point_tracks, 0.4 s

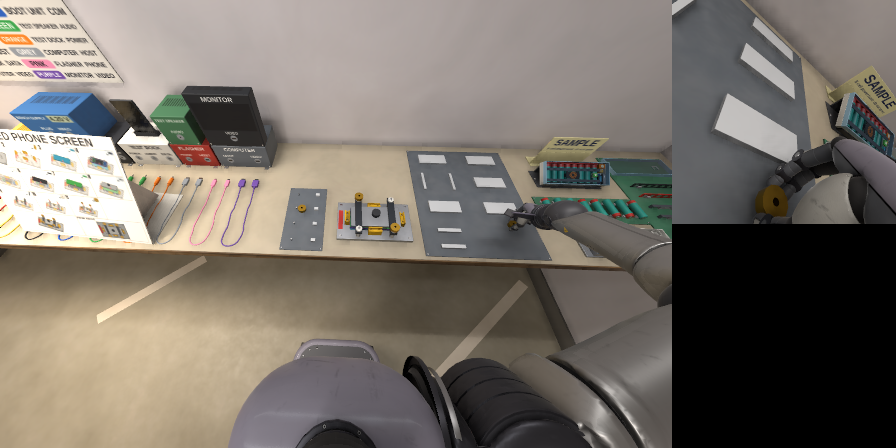R 547 0 690, 1 53 85, 53 -72 45, 20, tips 13 22 104, 20 55 106, 5 55 105, -8 34 50. Base. Head 2 58. Camera 599, 0 -53 -85
0: (543.0, 198.9, 0.588)
1: (511.4, 227.9, 0.681)
2: (513.7, 218.6, 0.699)
3: (0.013, 0.022, 0.104)
4: (0.020, 0.055, 0.106)
5: (0.005, 0.055, 0.105)
6: (-0.008, 0.034, 0.050)
base: (0.000, 0.000, 0.000)
head: (0.043, 1.010)

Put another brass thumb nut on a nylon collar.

0: (549.2, 194.0, 0.570)
1: (516.3, 222.5, 0.666)
2: (517.7, 216.6, 0.678)
3: (0.014, 0.038, 0.100)
4: (0.019, 0.046, 0.103)
5: (0.005, 0.047, 0.102)
6: (-0.008, 0.035, 0.048)
